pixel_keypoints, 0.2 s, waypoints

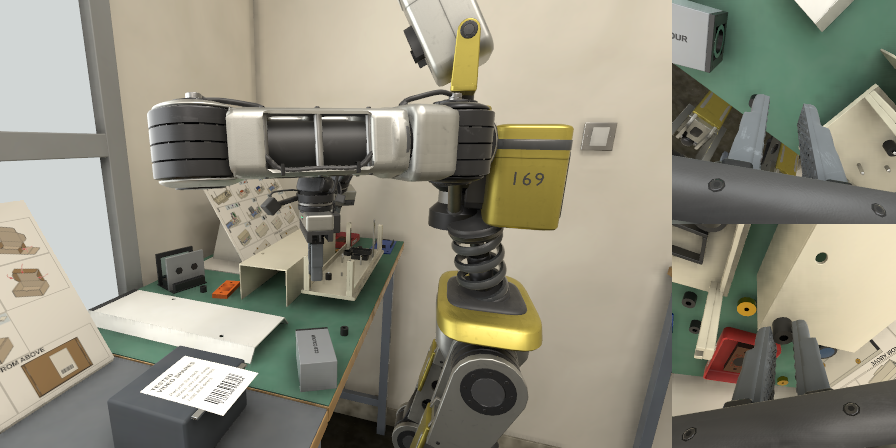R -18 -4 1072, -16 81 56, -94 6 -35, 15. L -40 90 675, -1 97 23, -21 -23 95, 24. Base. Camera 368, 2 -97 -23

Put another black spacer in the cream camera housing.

R503450447502504449494505453 L478477501477563501480575501 B500500500
